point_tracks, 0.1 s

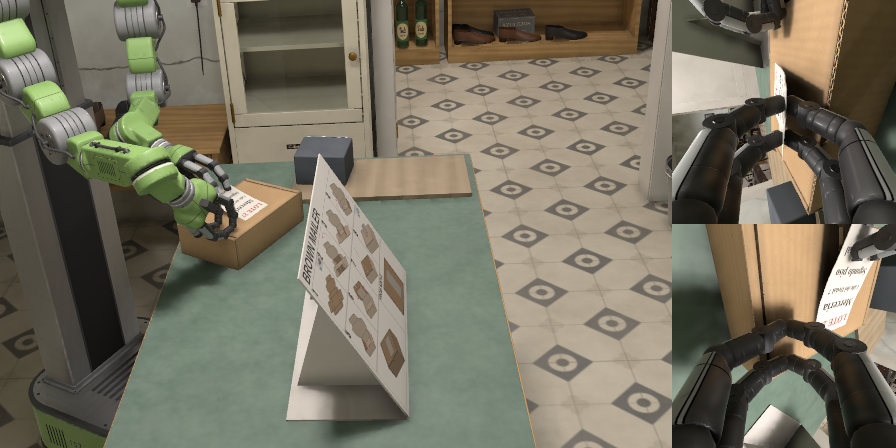R -227 3 1803, 40 39 83, 37 -90 24, 0, tips 19 -3 145, 18 7 146, -18 7 146, -18 -2 144. L -248 -67 1906, 81 52 -28, -25 73 64, 0, tips 18 6 146, 18 -5 146, -18 -6 145, -18 5 147. Base. Camera 949, -6 -87 -49
0: (189.8, 200.2, 1.703)
1: (219.8, 229.2, 1.800)
2: (223.8, 220.3, 1.805)
3: (0.019, -0.003, 0.145)
4: (0.018, 0.007, 0.146)
5: (-0.018, 0.007, 0.146)
6: (-0.018, -0.002, 0.144)
10: (175.6, 162.7, 1.940)
11: (217.5, 194.8, 1.913)
12: (219.1, 187.8, 1.900)
13: (0.018, 0.006, 0.146)
14: (0.018, -0.005, 0.146)
15: (-0.018, -0.006, 0.145)
16: (-0.018, 0.005, 0.147)
base: (0.000, 0.000, 0.000)

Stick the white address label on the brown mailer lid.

0: (190.9, 201.7, 1.707)
1: (220.4, 230.3, 1.804)
2: (224.5, 221.3, 1.809)
3: (0.019, 0.019, 0.131)
4: (0.018, -0.028, 0.122)
5: (-0.018, -0.029, 0.122)
6: (-0.018, 0.028, 0.122)
10: (176.1, 163.0, 1.940)
11: (218.0, 195.1, 1.913)
12: (219.6, 188.1, 1.900)
13: (0.018, -0.003, 0.142)
14: (0.018, 0.009, 0.139)
15: (-0.018, 0.008, 0.138)
16: (-0.018, -0.005, 0.143)
